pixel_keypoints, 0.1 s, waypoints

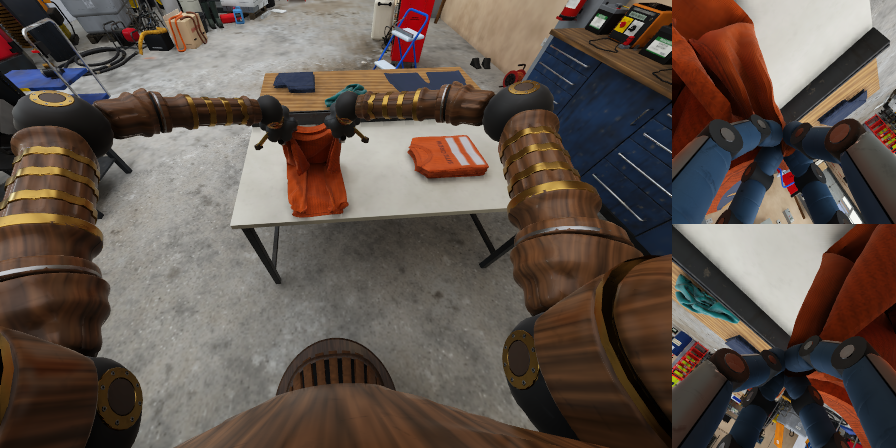R 15 -407 949, -8 -19 98, -99 9 -6, 0, tips 0 -8 179, 13 -1 175, -2 11 180, -12 2 179. L -219 -387 935, -8 -19 98, -99 9 -6, 5, tips 0 12 179, 13 -1 179, 0 -13 180, -13 -2 180. Base. Head -5 55. Camera 809, 0 -57 -82

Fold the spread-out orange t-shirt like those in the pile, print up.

R507354500506362499501363499t500532476i466501473m502455462r542498465 L443359500446368500449367499t500468477i456501463m500545462r545502463 B500500500 E499500
